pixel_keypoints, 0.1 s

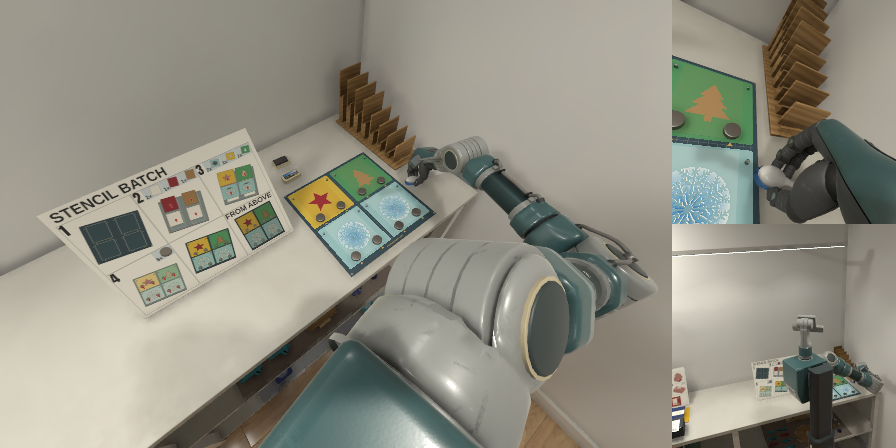R 237 -140 816, -8 51 86, -18 -85 49, 14, tips 16 28 124, 24 58 126, 6 56 124, -10 43 56, -22 42 51. Base. Head -49 57. Camera 673, 0 -54 -84

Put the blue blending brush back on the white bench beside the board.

R594381508579429513578421504t504523493i497483493m499495498r500500500l501500501 B500500500
